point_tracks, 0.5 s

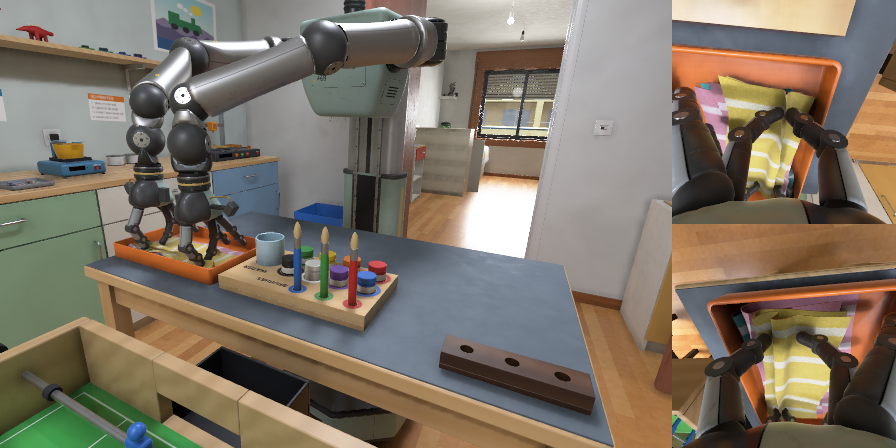R -430 39 837, -5 97 24, 46 -19 87, 28, tips 0 -24 145, 23 102 129, 0 22 146, -23 102 129. L -277 71 738, 0 95 31, -45 28 -85, 0, tips 0 10 146, 23 -96 135, 0 -7 148, -23 -92 138. Base. Camera 318, 2 -96 -29
0: (149.2, 189.4, 0.808)
1: (143.8, 242.1, 0.816)
2: (162.1, 237.4, 0.857)
3: (0.000, -0.024, 0.145)
4: (0.023, 0.102, 0.129)
5: (0.000, 0.022, 0.146)
6: (-0.023, 0.102, 0.129)
10: (195.7, 201.2, 0.701)
11: (198.9, 258.6, 0.730)
12: (206.3, 255.1, 0.747)
13: (0.000, 0.010, 0.146)
14: (0.023, -0.096, 0.135)
15: (0.000, -0.007, 0.148)
16: (-0.023, -0.092, 0.138)
base: (0.000, 0.000, 0.000)

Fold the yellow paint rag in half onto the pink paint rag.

0: (143.4, 192.4, 0.797)
1: (143.8, 245.2, 0.818)
2: (162.0, 238.0, 0.858)
4: (0.023, 0.103, 0.130)
6: (-0.023, 0.102, 0.130)
10: (195.8, 202.3, 0.701)
11: (198.9, 259.6, 0.730)
12: (206.3, 256.1, 0.747)
13: (0.000, -0.004, 0.140)
14: (0.023, -0.088, 0.141)
15: (0.000, 0.015, 0.137)
16: (-0.023, -0.088, 0.141)
